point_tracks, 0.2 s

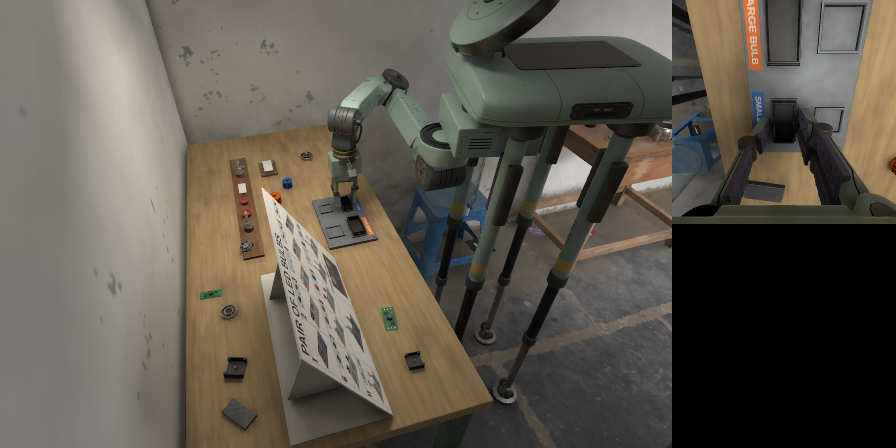R 28 -77 1218, 3 76 65, -97 19 -17, 36. Base. Camera 1657, -3 -76 -65
0: (343.7, 161.7, 1.140)
1: (353.6, 195.0, 1.223)
2: (335.1, 198.4, 1.213)
base: (0.000, 0.000, 0.000)

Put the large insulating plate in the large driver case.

0: (338.4, 154.5, 1.138)
1: (348.9, 188.9, 1.219)
2: (329.9, 191.1, 1.214)
